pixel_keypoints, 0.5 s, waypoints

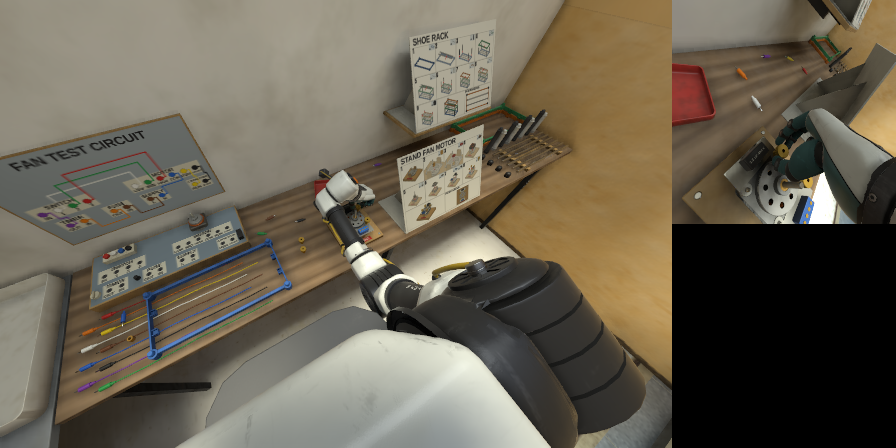R 82 -66 853, 0 58 81, 70 -58 42, 16, tips 16 31 124, 24 62 125, 6 62 125, -10 40 65, -21 39 59. Base. Head -29 55. Camera 1553, 0 -57 -82

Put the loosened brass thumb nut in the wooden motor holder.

R524439496522476499520470495t501528489i498487495m499485494r500500495l500501495 B500500500
